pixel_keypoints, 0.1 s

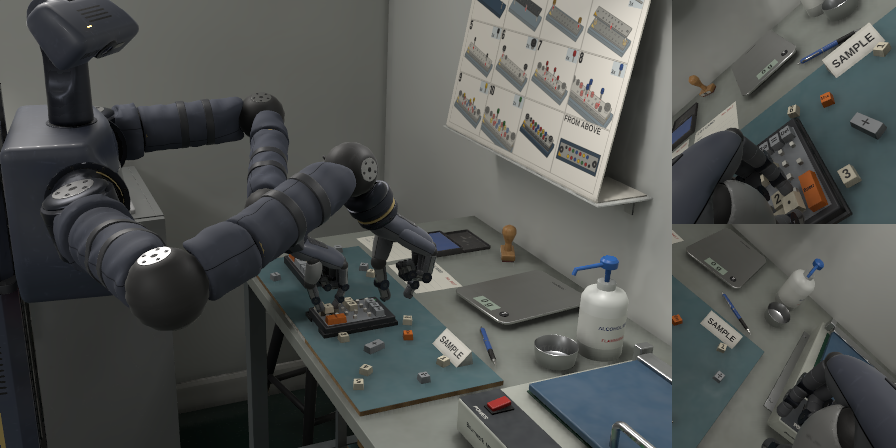R 90 98 1320, -8 94 33, 90 -7 43, 12, tips 15 28 124, 15 66 126, 6 43 74, -10 40 66, -21 39 60. L -15 146 1647, 2 93 37, -93 15 -33, 5, tips 15 -32 124, 16 -62 125, 7 -44 73, -10 -40 64, -21 -39 58. Base. Camera 793, 1 -93 -36

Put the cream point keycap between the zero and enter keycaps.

R569483500552599501568596499t500500500i500500500m500500500r500500500l500500500 L490532501485623502496620501t500498499i500501500m500500500r500500500l501500501 B500500500
